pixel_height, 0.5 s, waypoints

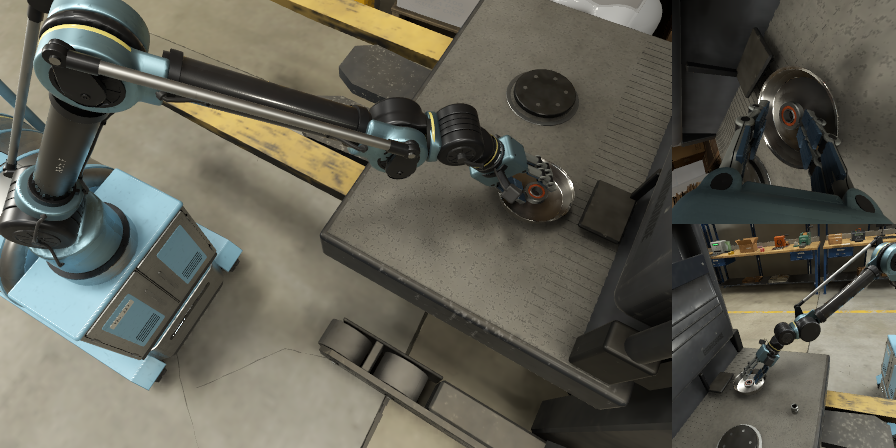R 347 801 453, 71 70 2, -70 71 -2, 50. Camera 860, -4 90 42, 100 5 0

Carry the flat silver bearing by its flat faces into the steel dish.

R525167123500500500538
